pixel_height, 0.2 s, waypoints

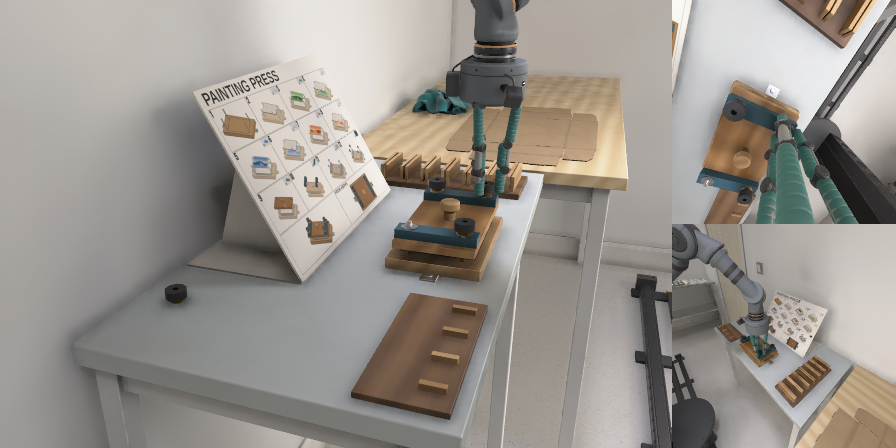R 238 335 993, 0 100 0, 66 0 75, 27. Base. Camera 416, -1 37 93, 100 2 0

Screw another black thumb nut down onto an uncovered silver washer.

R485183081500560501473 B500500500
